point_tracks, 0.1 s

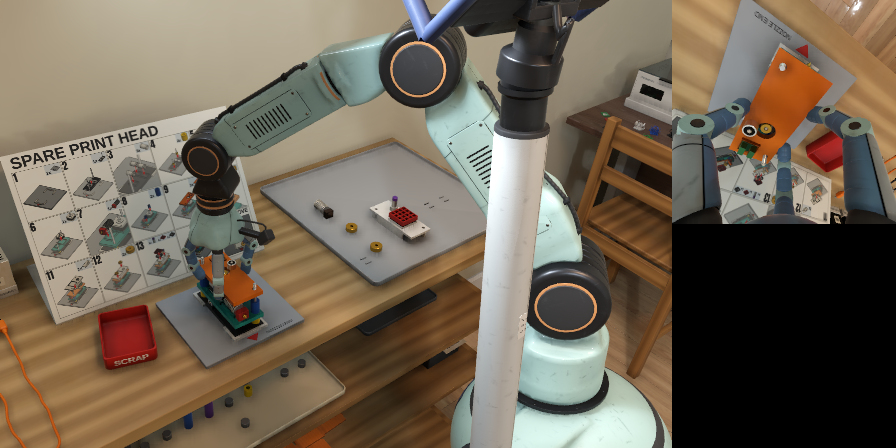R -201 93 1123, -6 82 58, -78 33 -54, 66, tips 0 -50 148, 29 20 148, -32 19 148. Base. Camera 826, 6 -82 -57
0: (215.5, 219.8, 1.054)
1: (240.2, 267.5, 1.146)
2: (196.8, 286.0, 1.100)
3: (0.000, -0.050, 0.148)
4: (0.029, 0.020, 0.148)
5: (-0.032, 0.019, 0.148)
base: (0.000, 0.000, 0.000)

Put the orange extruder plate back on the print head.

0: (215.7, 223.8, 1.058)
1: (236.7, 272.5, 1.147)
2: (200.9, 288.0, 1.108)
3: (0.000, -0.042, 0.148)
4: (0.027, 0.016, 0.147)
5: (-0.028, 0.014, 0.147)
